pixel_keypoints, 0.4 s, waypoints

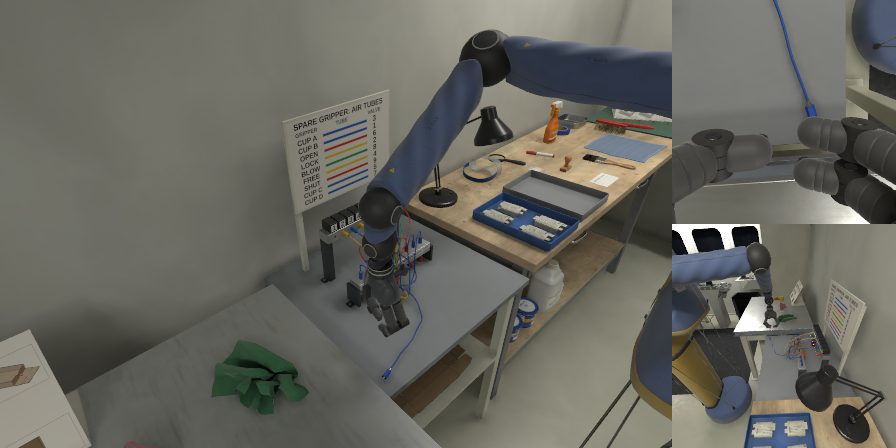R 123 258 1025, 10 82 56, 50 45 -74, 15, tips 0 -19 158, 15 18 160, -15 18 160. Base. Camera 941, -7 -84 -54

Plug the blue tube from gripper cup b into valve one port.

R551665535547706526556713536t500500500i500500500m500500500 B500500500
